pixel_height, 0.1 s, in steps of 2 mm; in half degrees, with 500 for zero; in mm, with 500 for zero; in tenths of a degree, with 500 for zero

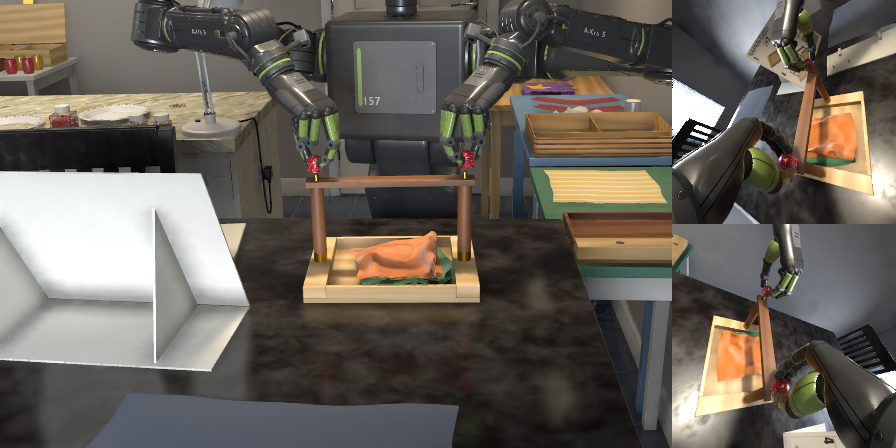R -47 364 1278, 0 100 0, 80 0 -60, 16, tips 15 30 124, 23 59 125, 6 63 125, -10 43 56, -22 42 51. L 187 363 1258, 0 100 -1, 84 0 54, 17, tips 15 -31 124, 23 -62 125, 7 -64 125, -10 -43 56, -22 -42 51. Base. Camera 1482, -2 35 94, 100 4 0

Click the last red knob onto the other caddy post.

R315157558500500500485t501517495i499493498m500488495r500500500l501499500 L464154558500500500485t502480494i498509497m500511495r500500500l500500500 B500500500
